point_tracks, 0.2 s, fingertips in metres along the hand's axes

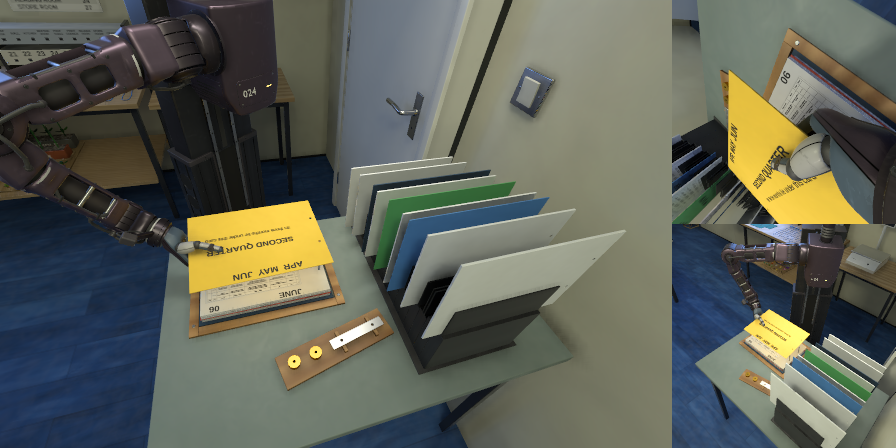R -260 62 684, 100 -8 -1, 7 85 52, 0, tips 13 34 104, 17 45 105, 3 42 106, -10 39 102, -23 40 92. Base. Camera 660, 6 -72 -70
0: (164.0, 255.1, 0.685)
1: (216.6, 247.2, 0.679)
2: (219.0, 254.4, 0.689)
3 thumb: (0.013, 0.034, 0.104)
4 index: (0.017, 0.045, 0.105)
5 middle: (0.003, 0.042, 0.106)
6 ring: (-0.010, 0.039, 0.102)
7 little: (-0.023, 0.040, 0.092)
base: (0.000, 0.000, 0.000)

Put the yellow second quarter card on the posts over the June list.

0: (165.2, 257.7, 0.694)
1: (217.3, 251.0, 0.688)
2: (219.7, 257.8, 0.700)
3 thumb: (0.013, 0.047, 0.099)
4 index: (0.017, 0.038, 0.102)
5 middle: (0.003, 0.039, 0.103)
6 ring: (-0.010, 0.038, 0.101)
7 little: (-0.023, 0.041, 0.092)
base: (0.000, 0.000, 0.001)
